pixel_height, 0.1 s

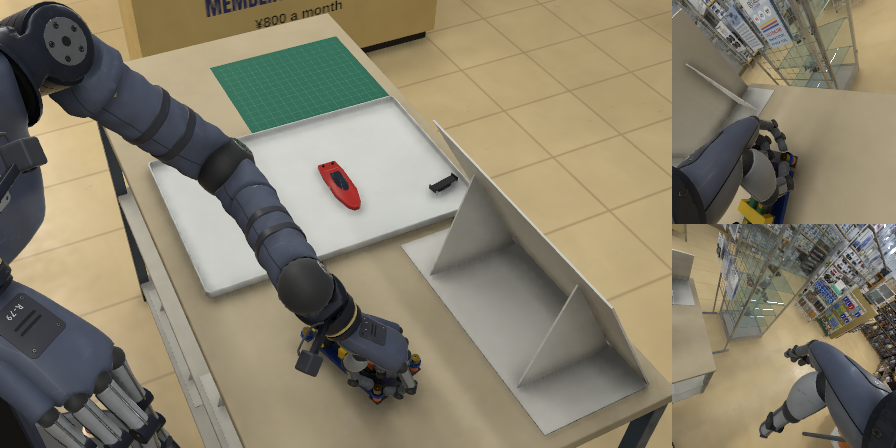R -190 542 341, 0 100 0, 90 0 -43, 96, tips 15 -12 123, 21 106 124, 4 106 125, -13 107 122, -28 104 102. L 63 967 646, 0 100 0, -99 0 12, 6, tips 15 -32 106, 23 -61 107, 7 -45 70, -10 -42 63, -21 -40 56. Base. Camera 1010, 0 70 71, 100 0 0

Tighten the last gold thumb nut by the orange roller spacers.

Rt500500500 L378389043500500500498t505498499i496503499m500500499r500500500l500500500 B500500500
